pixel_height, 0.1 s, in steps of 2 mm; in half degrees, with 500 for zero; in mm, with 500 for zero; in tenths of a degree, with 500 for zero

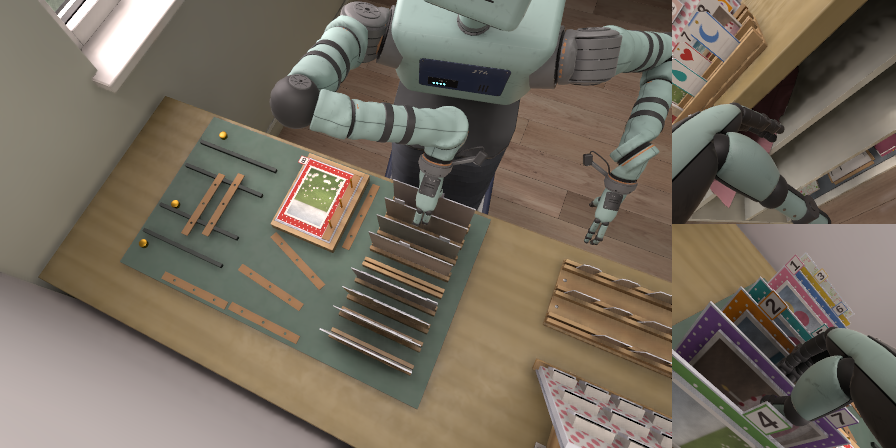R 101 925 392, -1 100 -2, -43 -2 -90, 16, tips 13 25 104, 17 53 105, 4 55 105. L 521 1111 429, 0 100 1, 26 -1 96, 81, tips 13 10 103, 18 -89 104, 3 -90 105. Base. Camera 1832, -10 92 37, 99 10 0

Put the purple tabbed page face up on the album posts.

R425213452500500500501t500499500i500500500m500500500 L590221360 B500500500
